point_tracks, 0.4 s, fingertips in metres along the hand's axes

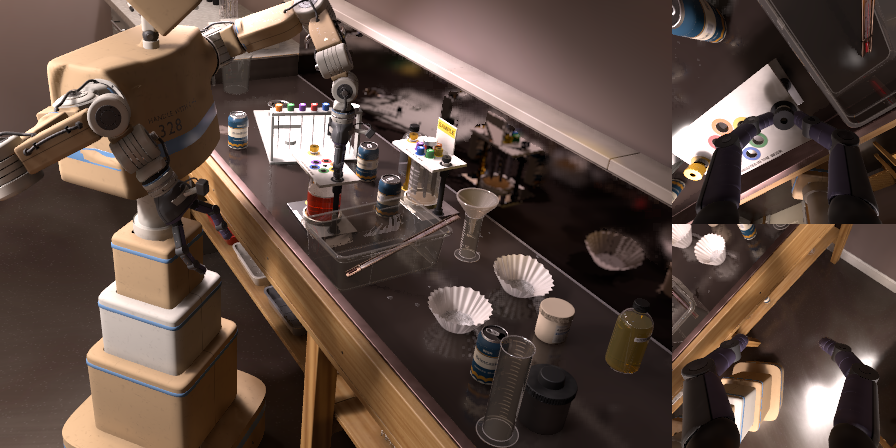R -230 48 1378, 51 76 40, -35 61 -72, 84, tips 0 -51 146, 0 50 146. L 7 -138 1953, -7 86 50, -15 49 -86, 18, tips 0 18 145, 0 -17 146. Base. Camera 1059, 7 -86 -50
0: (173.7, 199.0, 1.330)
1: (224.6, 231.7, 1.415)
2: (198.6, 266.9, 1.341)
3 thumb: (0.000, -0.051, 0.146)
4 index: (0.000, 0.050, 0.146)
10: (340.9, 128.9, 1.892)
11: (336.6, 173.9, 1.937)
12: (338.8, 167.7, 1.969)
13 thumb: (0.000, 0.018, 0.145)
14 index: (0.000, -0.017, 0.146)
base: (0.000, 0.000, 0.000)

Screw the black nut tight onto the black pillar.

0: (173.9, 199.0, 1.330)
1: (224.8, 231.7, 1.416)
2: (198.8, 266.9, 1.341)
10: (341.0, 128.6, 1.892)
11: (336.8, 172.2, 1.943)
12: (338.9, 168.9, 1.961)
13 thumb: (0.000, -0.013, 0.130)
14 index: (0.000, 0.026, 0.118)
